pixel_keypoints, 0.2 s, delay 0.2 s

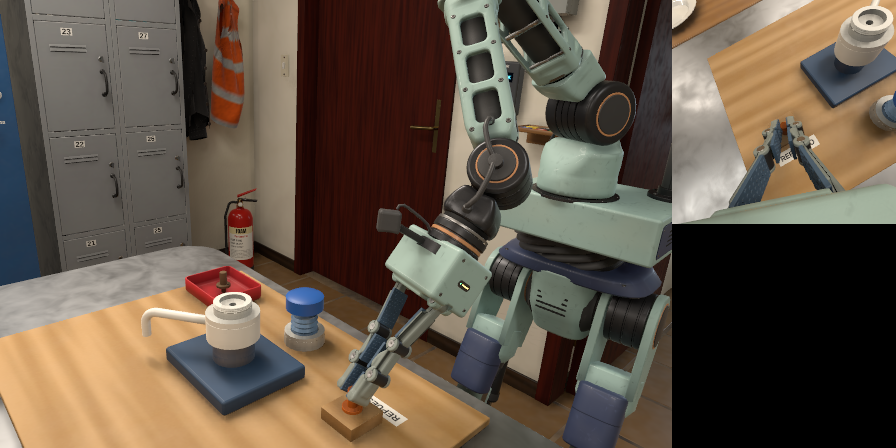R 27 177 576, -56 83 0, -44 -30 85, 11. Camera 408, 4 -95 -31

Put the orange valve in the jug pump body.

R583583491529725495518707488
